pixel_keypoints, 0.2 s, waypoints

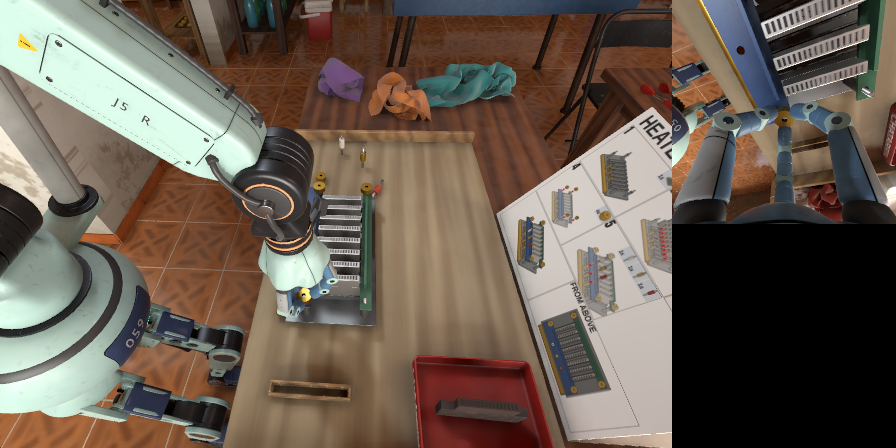R -52 111 528, 3 63 77, 62 59 -51, 18, tips 0 -17 146, 16 7 147, -14 9 146. Base. Camera 566, -3 -63 -77

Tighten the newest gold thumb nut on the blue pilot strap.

R457538500463595493471610507t500508497i489496495m508495497 B500500500
